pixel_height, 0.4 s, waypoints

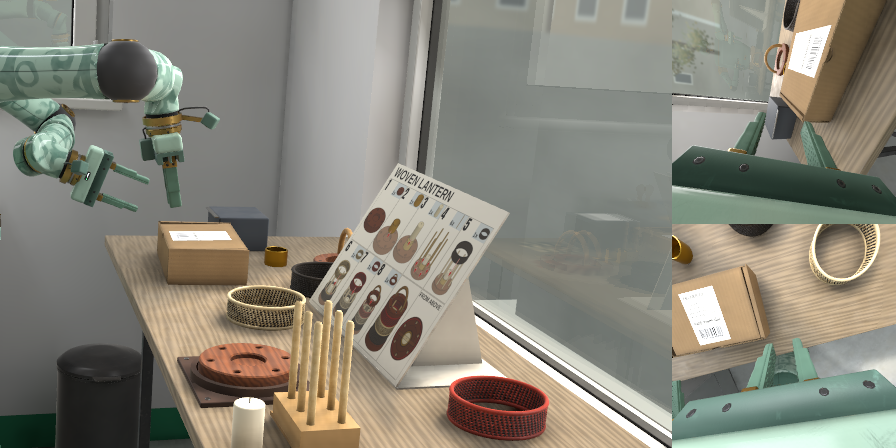R -262 361 1802, 18 98 5, 26 0 -97, 25. L -371 404 2043, 90 34 25, -33 94 -8, 50. Base. Camera 535, 2 21 98, 100 -8 0

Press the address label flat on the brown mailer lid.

R172197177499499500500 L136192131500499500500 B501500500
